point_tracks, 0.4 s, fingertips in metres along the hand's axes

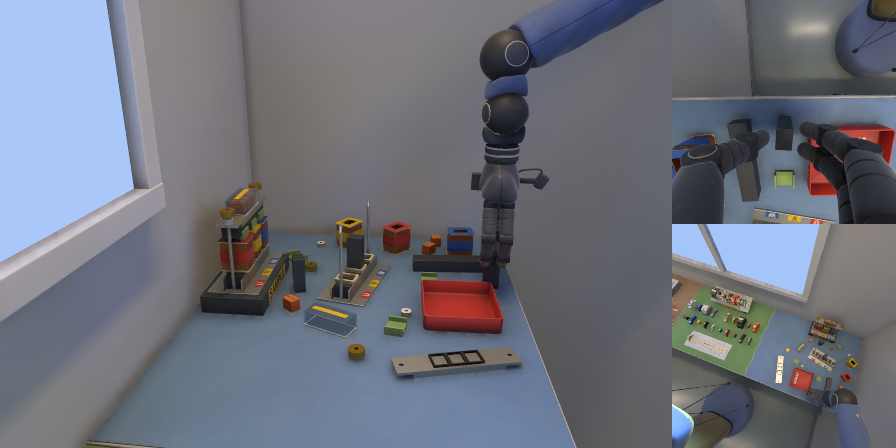R 302 52 1022, 2 94 34, -21 33 -92, 37, tips 0 -30 176, 15 29 178, -15 29 178. Base. Camera 1322, -1 -94 -34
0: (497.4, 190.1, 0.981)
1: (491.1, 244.6, 1.048)
2: (492.8, 255.8, 0.996)
3 thumb: (0.000, -0.030, 0.176)
4 index: (0.015, 0.029, 0.178)
5 middle: (-0.015, 0.029, 0.178)
base: (0.000, 0.000, 0.000)

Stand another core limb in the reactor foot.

0: (497.7, 191.7, 0.982)
1: (491.4, 246.3, 1.047)
2: (493.0, 257.0, 0.998)
3 thumb: (0.000, -0.027, 0.176)
4 index: (0.015, 0.025, 0.178)
5 middle: (-0.015, 0.025, 0.178)
